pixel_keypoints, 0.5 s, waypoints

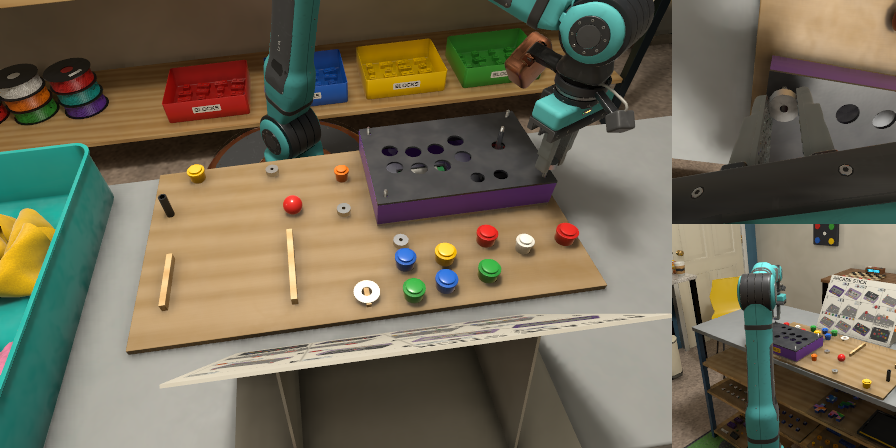R 346 -103 733, 5 66 75, -87 41 -29, 22. Camera 610, -6 -66 -75

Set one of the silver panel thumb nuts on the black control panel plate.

R734320517716408512702418517
